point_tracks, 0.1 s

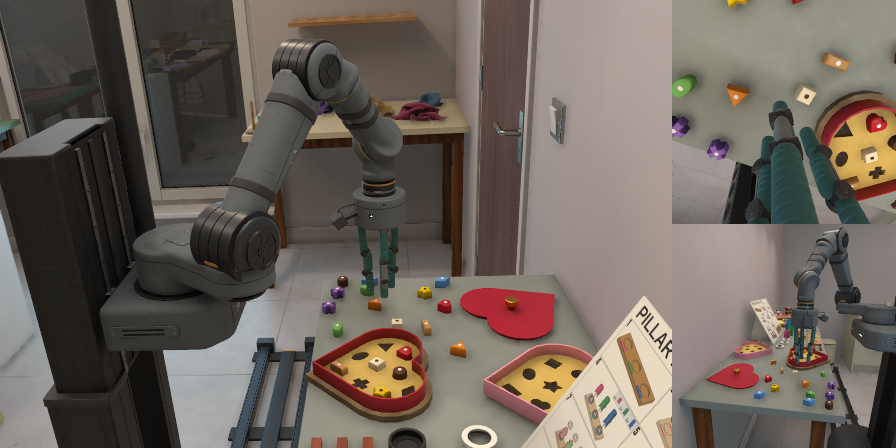R 92 123 1288, 5 93 37, 92 10 -37, 34. Base. Camera 696, -6 -92 -38
0: (379.2, 228.9, 1.243)
1: (368.1, 282.2, 1.298)
2: (393.6, 285.8, 1.278)
base: (0.000, 0.000, 0.000)

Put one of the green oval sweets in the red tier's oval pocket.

0: (372.3, 224.1, 1.290)
1: (362.7, 274.9, 1.348)
2: (386.0, 279.5, 1.323)
